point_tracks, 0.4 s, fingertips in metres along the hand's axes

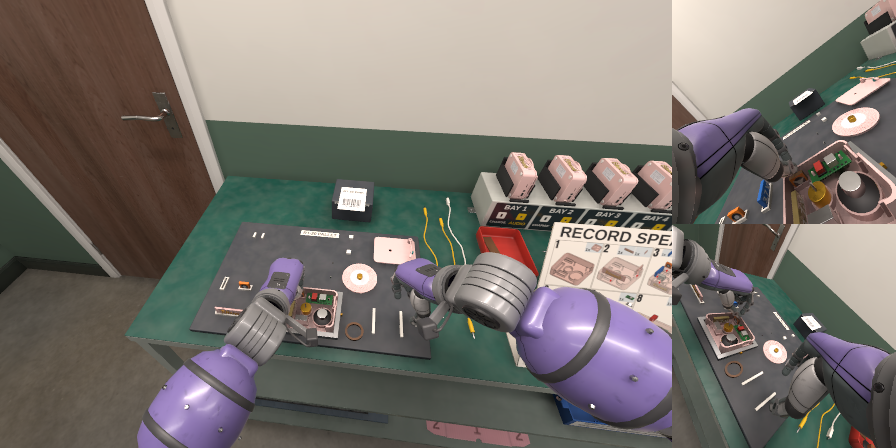R 129 152 541, 0 71 71, -37 -65 66, 25, tips 15 19 124, 15 75 126, 7 43 74, -10 40 66. L -85 133 656, 5 33 94, -11 94 -33, 0, tips 20 -36 125, 20 -48 120, 6 -44 74, -10 -40 66. Base. Head 5 45. Camera 623, 0 -71 -70
0: (418.2, 265.6, 0.456)
1: (411.7, 315.5, 0.526)
2: (398.7, 295.1, 0.555)
3 thumb: (0.015, 0.019, 0.124)
4 index: (0.015, 0.075, 0.126)
5 middle: (0.007, 0.043, 0.074)
6 ring: (-0.010, 0.040, 0.066)
10: (286.2, 273.2, 0.543)
11: (296.5, 286.8, 0.652)
12: (297.9, 277.9, 0.659)
13 thumb: (0.020, -0.036, 0.125)
14 index: (0.020, -0.048, 0.120)
15 middle: (0.006, -0.044, 0.074)
16 ring: (-0.010, -0.040, 0.066)
base: (0.000, 0.000, 0.000)
head: (0.080, 0.781)

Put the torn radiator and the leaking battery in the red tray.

0: (418.1, 265.8, 0.456)
1: (411.6, 315.6, 0.526)
2: (398.6, 295.1, 0.556)
3 thumb: (0.015, 0.018, 0.124)
4 index: (0.015, 0.074, 0.126)
5 middle: (0.006, 0.043, 0.074)
10: (286.2, 273.3, 0.543)
11: (296.4, 287.9, 0.652)
12: (298.0, 277.0, 0.660)
13 thumb: (0.021, -0.026, 0.125)
14 index: (0.020, -0.046, 0.120)
